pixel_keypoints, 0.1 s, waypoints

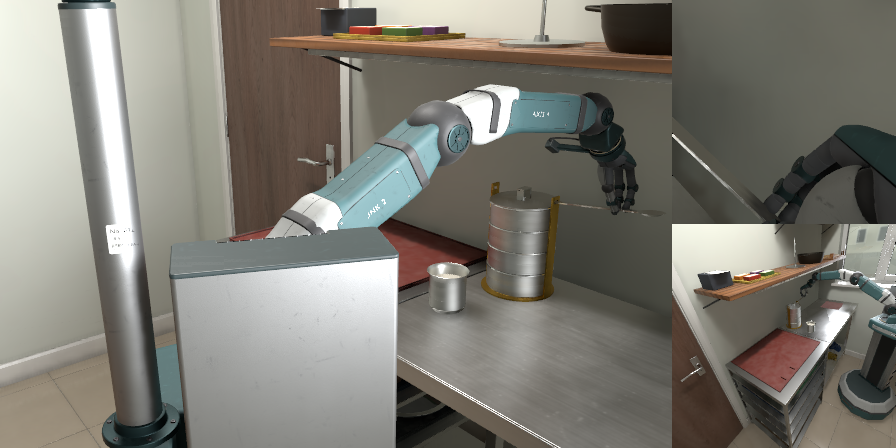R 559 -35 1299, 16 95 28, 75 -30 59, 6, tips 15 36 124, 21 57 125, 4 57 125. Base. Camera 636, -2 -95 -32

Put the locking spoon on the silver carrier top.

R762386518763475518769470515t501516494i499490497m501495498 B500500500
